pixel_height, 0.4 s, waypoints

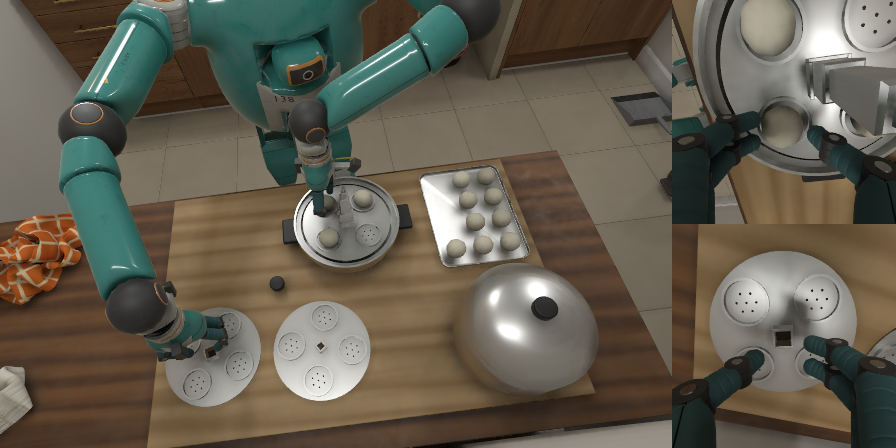R -297 723 169, 0 100 0, 92 0 40, 35, tips 0 -26 145, 12 26 147, -12 25 146. L -78 716 476, 0 100 0, -7 0 -100, 41, tips 0 30 146, 12 -29 147, -12 -29 147. Base. Camera 805, -6 86 50, 100 7 0

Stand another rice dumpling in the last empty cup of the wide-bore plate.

R201345082500500500499t500500500i500500500m500500500 L325179175500503499504t500502500i500498500m500498500
